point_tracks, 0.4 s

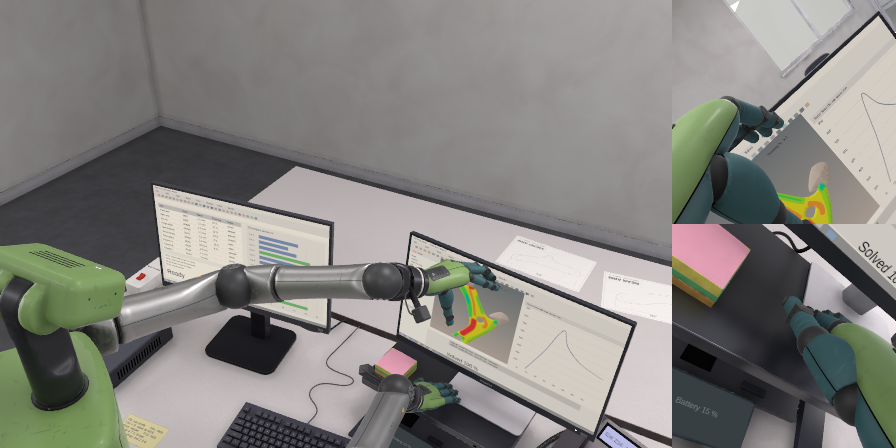R 195 451 1454, 5 81 58, 69 -45 57, 28, tips 55 104 74, 26 140 101, 5 154 102, -17 145 97, -40 122 85. L 278 161 1272, 54 58 61, -76 64 6, 96, tips 15 12 123, 21 -106 124, 4 -106 125, -13 -107 122, -28 -104 102. Camera 1306, 0 -84 -54
0: (419.6, 381.6, 1.385)
1: (411.7, 422.1, 1.441)
2: (424.4, 409.3, 1.468)
3: (0.055, 0.104, 0.074)
4: (0.026, 0.140, 0.101)
5: (0.005, 0.154, 0.102)
6: (-0.017, 0.145, 0.097)
7: (-0.040, 0.122, 0.085)
10: (445.4, 270.6, 1.198)
11: (448.6, 319.7, 1.276)
12: (492.6, 283.8, 1.268)
13: (0.015, 0.012, 0.123)
14: (0.021, -0.106, 0.124)
15: (0.004, -0.106, 0.125)
16: (-0.013, -0.107, 0.122)
17: (-0.028, -0.104, 0.102)

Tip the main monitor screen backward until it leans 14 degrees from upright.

0: (419.3, 396.1, 1.421)
1: (411.5, 435.0, 1.477)
2: (424.0, 422.3, 1.505)
4: (0.027, 0.143, 0.098)
5: (0.005, 0.153, 0.102)
6: (-0.017, 0.145, 0.098)
10: (449.7, 265.9, 1.215)
11: (452.6, 314.7, 1.292)
12: (496.1, 279.2, 1.285)
